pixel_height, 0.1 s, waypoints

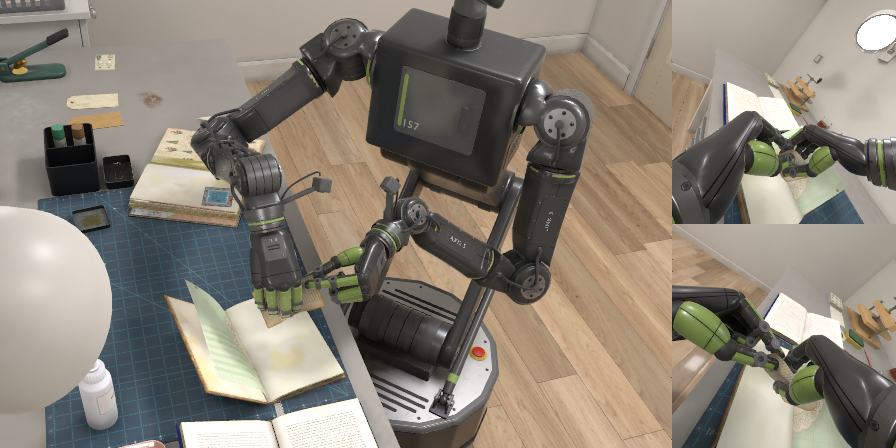R -5 929 862, 11 99 2, 26 -1 -97, 5, tips 15 36 125, 21 56 125, 4 56 125, -13 51 122, -27 52 109. L 32 889 874, -95 23 -23, -24 0 97, 0, tips 17 -40 125, 21 -53 126, 6 -43 70, -9 -40 62, -21 -39 56. Camera 1024, 5 65 75, 100 -8 0

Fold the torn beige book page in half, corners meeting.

R288302094500500500499t500500500m500501500r500500500l500500500 L311282134501500499500t500481492i499519492m500500494r499500495l500499497
